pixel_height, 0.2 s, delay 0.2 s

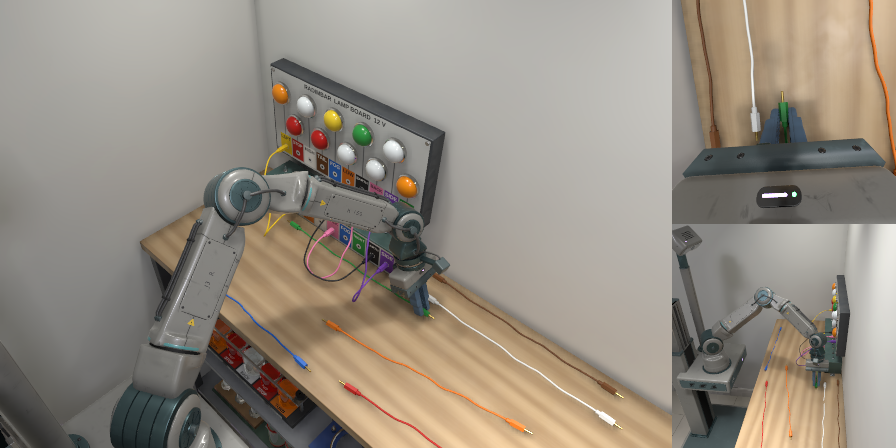R 200 942 750, 25 94 -23, -68 0 -73, 12. Base. Camera 960, 1 68 74, 100 -1 0

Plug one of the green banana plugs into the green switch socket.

R458324053500491501488 B500500500
